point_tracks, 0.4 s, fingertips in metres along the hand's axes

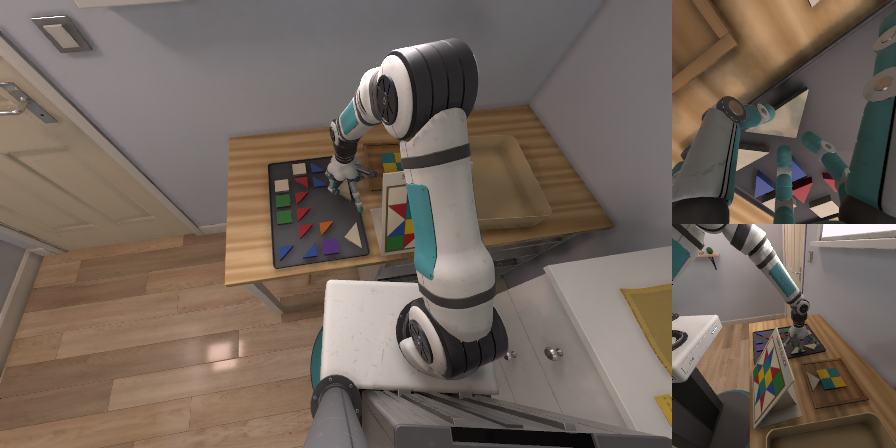R 27 -135 945, 0 46 89, -99 14 -7, 42, tips 0 -29 147, 113 -37 129, 17 24 147, -17 24 147, -113 -37 129. Base. Camera 818, 0 -46 -89
0: (343.4, 162.2, 0.839)
1: (351.2, 183.5, 0.947)
2: (333.8, 185.8, 0.943)
3 thumb: (0.000, -0.029, 0.147)
4 index: (0.113, -0.037, 0.129)
5 middle: (0.017, 0.024, 0.147)
6 ring: (-0.017, 0.024, 0.147)
7 little: (-0.113, -0.037, 0.129)
base: (0.000, 0.000, 0.000)

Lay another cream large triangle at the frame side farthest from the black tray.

0: (343.3, 163.4, 0.845)
1: (351.1, 184.4, 0.954)
2: (333.8, 186.8, 0.949)
6 ring: (-0.017, 0.023, 0.147)
